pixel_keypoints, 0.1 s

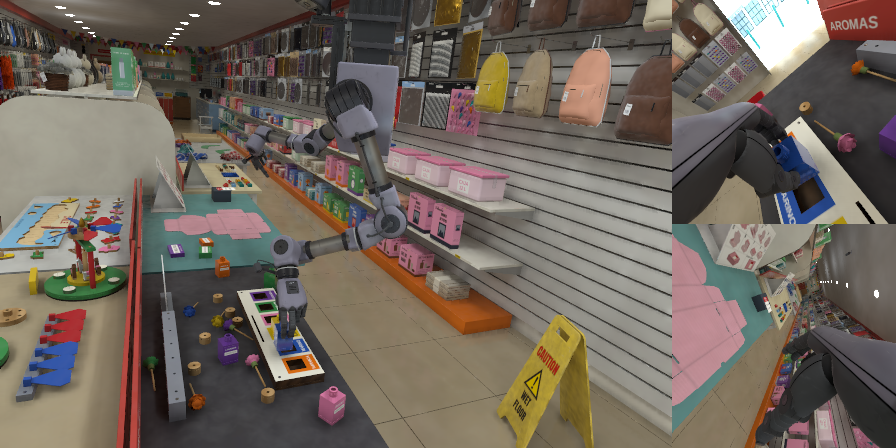R -369 -266 2247, 34 70 63, -49 -44 75, 96, tips 15 -12 123, 26 105 124, 5 106 125, -16 106 122, -40 102 103. L -143 290 1235, -8 96 28, -31 -29 90, 39, tips 15 -20 124, 23 -74 125, 5 -74 125, -12 -43 56, -28 -40 51. Base. Camera 745, 8 -96 -28

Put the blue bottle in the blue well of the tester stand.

R415392500431426500422414500 L453593520449646514453658526t502479495i499510498m500510497r500500500l500500500 B500500500
